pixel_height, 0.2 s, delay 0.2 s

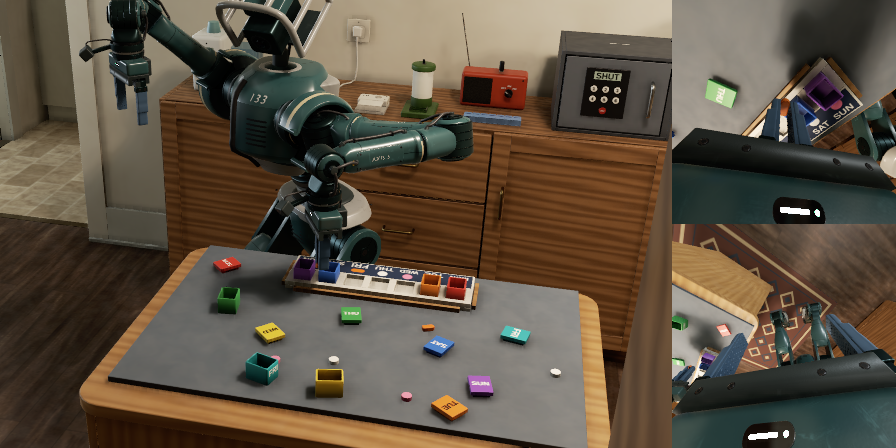R -425 609 1842, 0 100 0, -54 0 84, 110. L -6 818 1564, 0 100 0, -27 0 96, 11. Base. Camera 905, 1 43 90, 100 -3 0

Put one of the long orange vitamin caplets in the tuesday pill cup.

R131110296 L377262087500529499497 B500500500
